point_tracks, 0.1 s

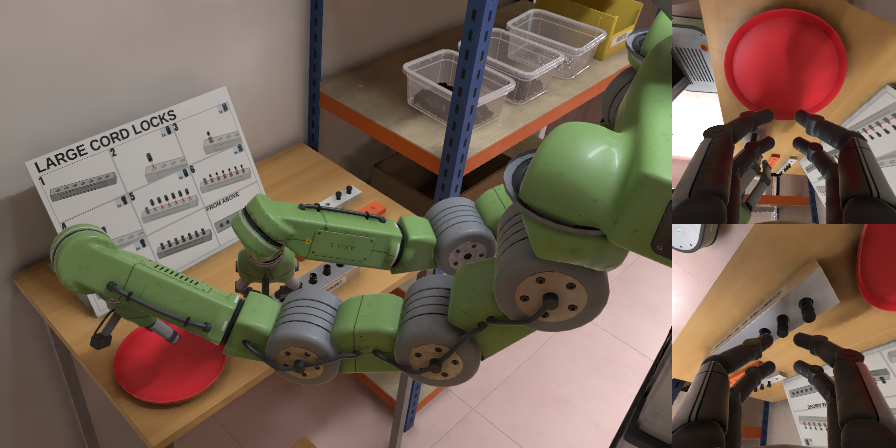R -121 107 1219, -7 41 91, -100 1 -8, 21, tips 18 -19 146, 18 19 146, -18 19 147, -18 -18 147. L -275 157 1108, 20 45 87, -85 -36 38, 21, tips 18 19 146, 18 -19 146, -18 -18 146, -18 19 147. Base. Camera 943, 4 -77 -64
0: (265.2, 258.4, 1.110)
1: (278.6, 282.9, 1.220)
2: (255.2, 283.4, 1.217)
3: (0.018, -0.019, 0.146)
4: (0.018, 0.019, 0.146)
5: (-0.018, 0.019, 0.147)
6: (-0.018, -0.018, 0.147)
10: (131.0, 293.5, 1.004)
11: (155.3, 314.7, 1.116)
12: (174.6, 325.4, 1.101)
13: (0.018, 0.019, 0.146)
14: (0.018, -0.019, 0.146)
15: (-0.018, -0.018, 0.146)
16: (-0.018, 0.019, 0.147)
base: (0.000, 0.000, 0.000)

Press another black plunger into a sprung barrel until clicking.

0: (270.2, 245.2, 1.123)
1: (284.4, 271.0, 1.233)
2: (261.2, 270.7, 1.231)
6: (-0.018, -0.019, 0.147)
10: (131.1, 293.5, 1.004)
11: (155.3, 314.6, 1.116)
12: (174.7, 325.4, 1.100)
15: (-0.018, -0.018, 0.147)
